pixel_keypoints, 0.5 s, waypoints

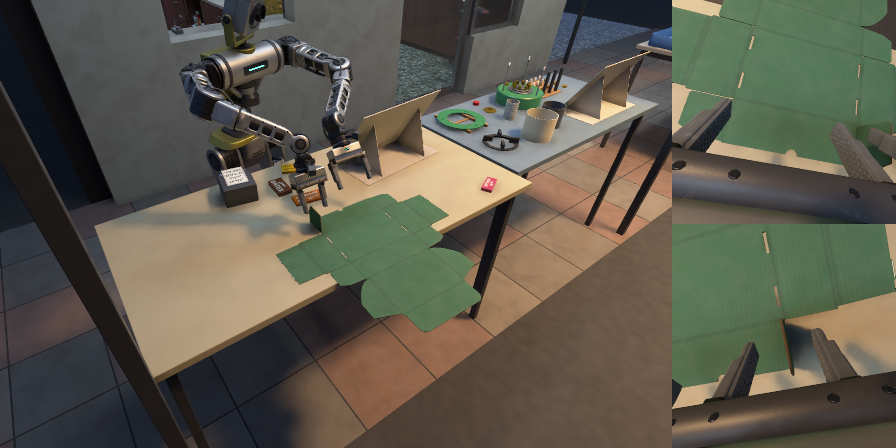R -67 -57 1332, 22 92 32, -83 35 -43, 60. L 64 -146 1391, 35 93 7, -83 35 -43, 110. Base. Camera 881, -1 -78 -62

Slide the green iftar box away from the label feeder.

R471445531489490530469503531 L505384500502443500533426500 B499500500
